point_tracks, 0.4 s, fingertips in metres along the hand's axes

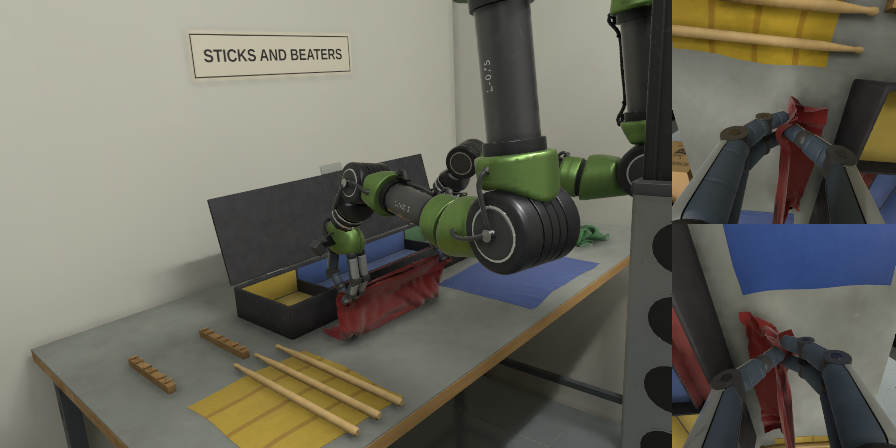R 252 68 1251, 8 97 23, 69 12 -72, 0, tips 0 -7 145, 12 5 146, -12 4 147. L 24 137 1042, 8 97 24, -69 -12 72, 0, tips 0 7 146, 12 -3 147, -12 -4 147. Base. Camera 1295, -8 -97 -24
0: (441.0, 201.9, 1.223)
1: (439.1, 251.4, 1.258)
2: (446.2, 252.7, 1.244)
3 thumb: (0.000, -0.007, 0.145)
4 index: (0.012, 0.005, 0.146)
5 middle: (-0.012, 0.004, 0.147)
10: (342.2, 233.8, 1.014)
11: (343.5, 292.0, 1.050)
12: (350.7, 294.1, 1.035)
13 thumb: (0.000, 0.007, 0.146)
14 index: (0.012, -0.003, 0.147)
15 middle: (-0.012, -0.004, 0.147)
base: (0.000, 0.000, 0.000)

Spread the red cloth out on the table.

0: (457.1, 216.6, 1.200)
1: (454.6, 266.5, 1.236)
2: (462.2, 268.1, 1.221)
3 thumb: (0.000, 0.022, 0.127)
4 index: (0.012, -0.017, 0.134)
5 middle: (-0.012, -0.019, 0.134)
10: (359.0, 252.4, 0.992)
11: (359.8, 311.2, 1.027)
12: (367.4, 313.6, 1.013)
13 thumb: (0.000, -0.022, 0.127)
14 index: (0.012, 0.022, 0.133)
15 middle: (-0.012, 0.019, 0.134)
